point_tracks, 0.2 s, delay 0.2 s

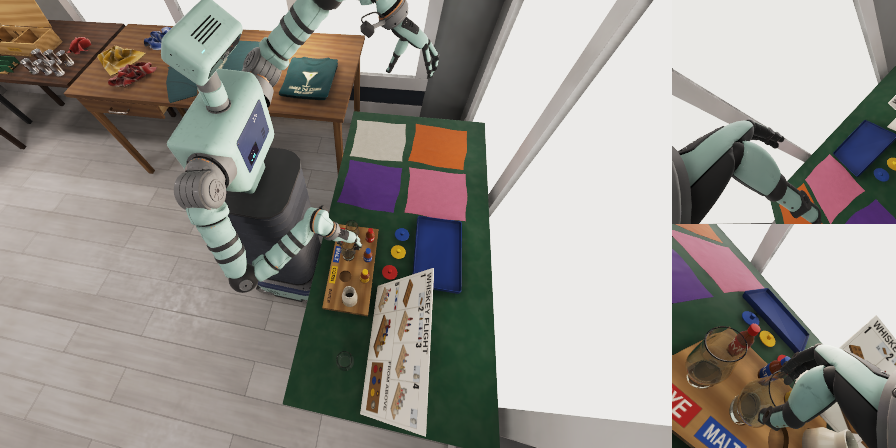R 47 76 1111, 8 48 87, 98 14 -16, 43, tips 12 9 105, 18 64 105, 3 65 105. L 178 -369 730, 6 49 87, -97 -17 16, 81, tips 13 10 103, 18 -89 104, 3 -90 105. Base. Camera 1129, -6 -48 -87
0: (346.4, 228.6, 1.006)
1: (339.4, 242.5, 1.116)
2: (356.3, 245.0, 1.106)
3: (0.012, 0.009, 0.105)
4: (0.018, 0.064, 0.105)
5: (0.003, 0.065, 0.105)
10: (417.7, 15.9, 0.625)
11: (388.1, 68.1, 0.738)
12: (430.4, 71.5, 0.722)
13: (0.013, 0.010, 0.103)
14: (0.018, -0.089, 0.104)
15: (0.003, -0.090, 0.105)
base: (0.000, 0.000, 0.000)

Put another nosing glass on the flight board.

0: (346.4, 229.2, 1.008)
1: (341.4, 243.3, 1.117)
2: (354.2, 245.2, 1.109)
3: (0.013, 0.027, 0.102)
4: (0.018, 0.054, 0.103)
5: (0.003, 0.058, 0.103)
10: (417.7, 15.9, 0.625)
11: (388.1, 68.0, 0.738)
12: (430.4, 71.5, 0.722)
